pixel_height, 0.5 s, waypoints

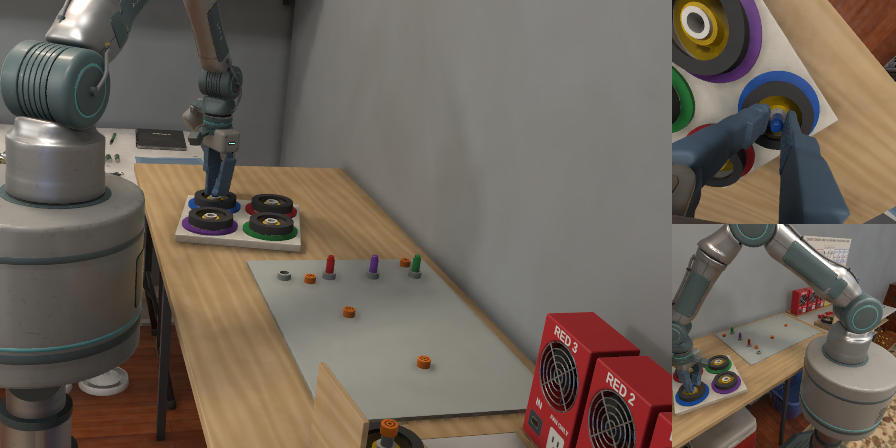R -208 618 1881, 0 100 0, -64 0 77, 19. Base. Camera 676, 4 33 94, 99 -11 0

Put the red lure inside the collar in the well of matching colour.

R213179081500500500506
